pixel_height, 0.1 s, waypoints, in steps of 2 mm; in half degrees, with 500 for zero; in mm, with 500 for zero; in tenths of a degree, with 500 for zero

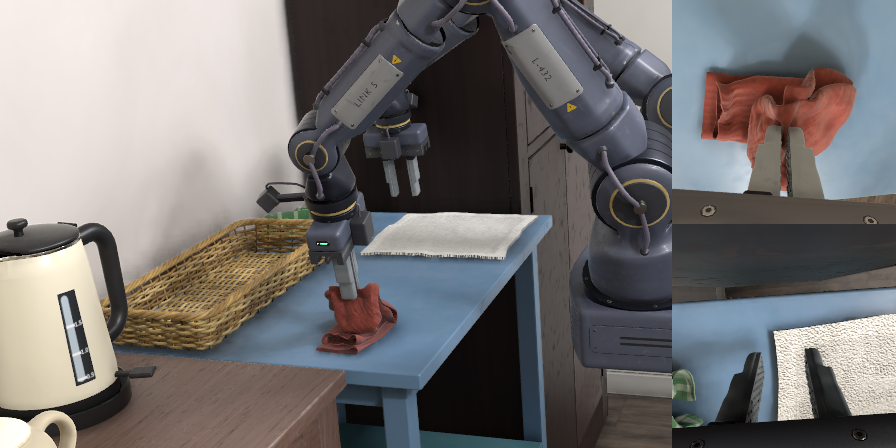R 82 497 2039, 9 99 13, 92 -4 -38, 31. L -27 483 1448, 8 96 26, 33 -27 90, 4. Base. Camera 1337, -3 26 96, 100 10 0

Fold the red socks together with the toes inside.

R404188420500500500500 L342318409509486497496 B500501500
